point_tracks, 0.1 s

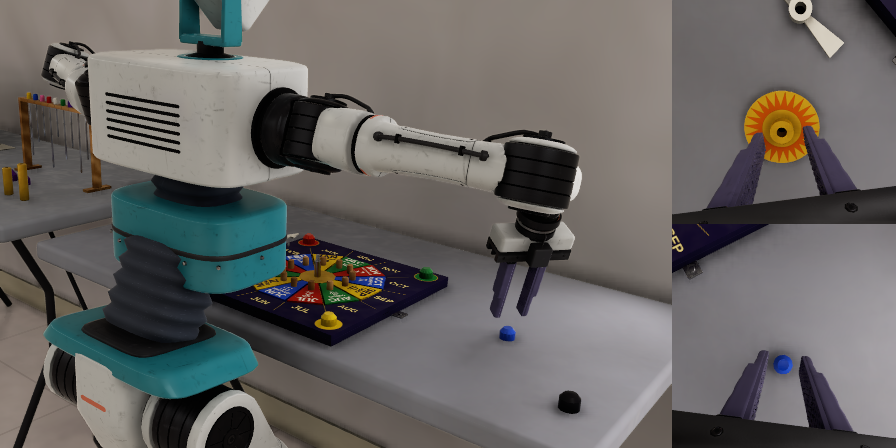R 302 145 1337, -11 82 56, 97 -3 24, 39. L -302 -11 1794, -4 96 29, 24 29 -93, 48. Base. Camera 573, 4 -96 -29
0: (526.2, 251.2, 1.270)
1: (493.0, 307.3, 1.330)
2: (524.2, 305.5, 1.344)
10: (204.6, 167.7, 1.760)
11: (206.5, 222.3, 1.763)
12: (204.1, 214.0, 1.826)
base: (0.000, 0.000, 0.000)

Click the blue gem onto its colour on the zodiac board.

0: (526.6, 252.3, 1.270)
1: (493.7, 308.4, 1.330)
2: (524.9, 306.5, 1.344)
10: (204.6, 167.9, 1.760)
11: (206.4, 222.4, 1.763)
12: (204.0, 214.2, 1.826)
